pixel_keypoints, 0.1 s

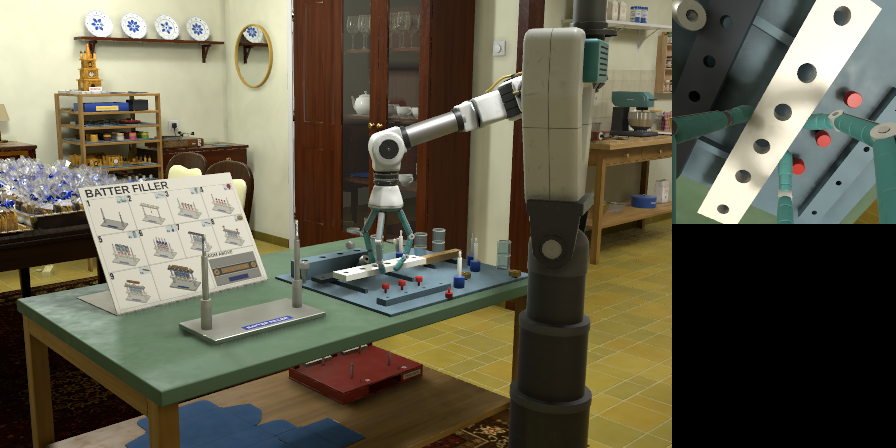R 120 105 1842, 0 98 18, 66 14 -74, 49, tips 0 -41 199, 21 15 198, -23 15 198. Base. Camera 507, 0 -98 -19

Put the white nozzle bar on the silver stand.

R548480498540549495556555501t500519497i496485497m501489499 B500500500
